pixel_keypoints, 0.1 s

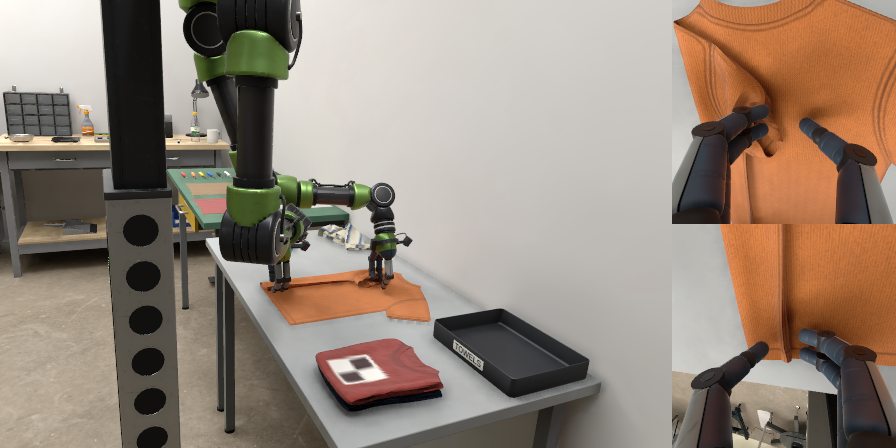R -167 162 1415, -13 88 45, 42 46 -78, 33, tips 0 -26 145, 12 24 147, -12 24 146. L 128 159 1471, -7 89 44, 31 44 -84, 33, tips 0 26 146, 12 -24 147, -12 -24 147. Base. Camera 1372, 5 -96 -27

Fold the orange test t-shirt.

R444529497437579496444595490t500499500i500501500m500501500 L550526494550590489542574494t500500501i500500500m500500500 B500500500
